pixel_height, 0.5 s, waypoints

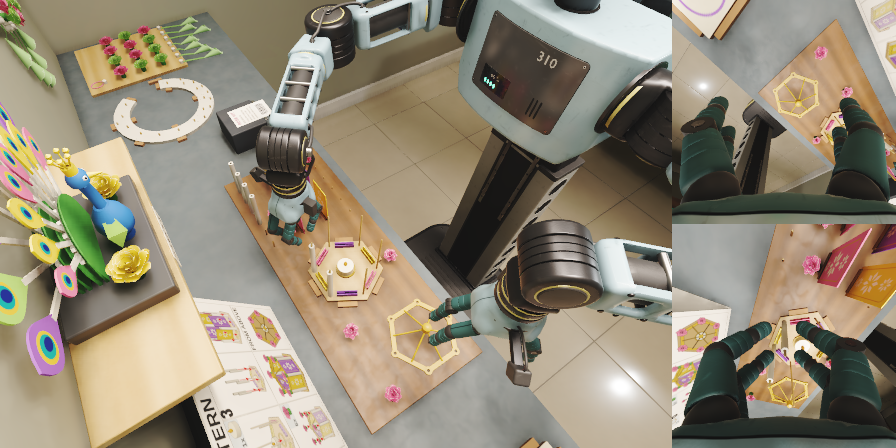R -80 622 407, 0 100 1, 58 -1 81, 24, tips 18 -20 131, 19 20 131, -19 19 131, -19 -20 131. L 211 540 167, -1 100 0, -98 -1 17, 112, tips 19 66 131, 19 -66 131, -19 -66 131, -19 66 131. Base. Camera 789, 0 83 56, 100 0 0

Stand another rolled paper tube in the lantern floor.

R259195149500500501501t500500500i500500500m500500500r500500500 L480334249500500500500
